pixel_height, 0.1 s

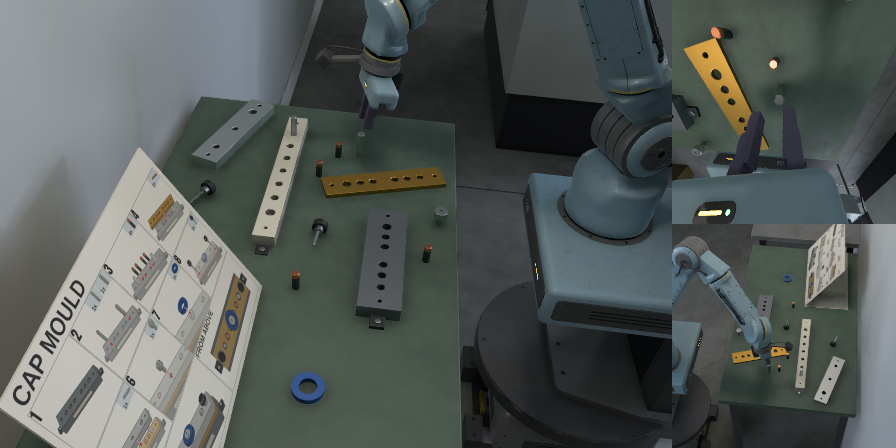R 84 637 1024, -17 98 -3, -17 0 99, 23. Camera 724, 3 66 75, 100 -5 0

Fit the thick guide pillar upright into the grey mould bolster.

R362120069
